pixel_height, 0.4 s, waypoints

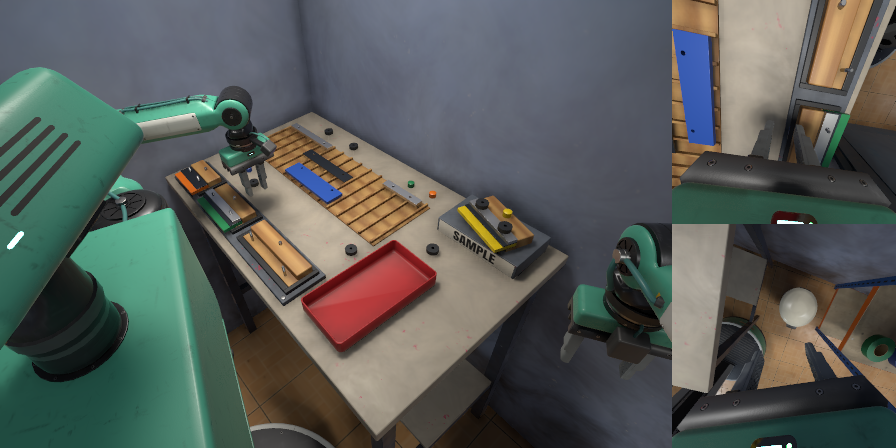R 311 532 261, 0 100 -1, 92 -1 -38, 61. L -247 571 758, -1 100 -1, -79 -1 -62, 30. Base. Camera 652, -6 68 73, 100 9 0

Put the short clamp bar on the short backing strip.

R595359120 L321179080500500500500 B500500500
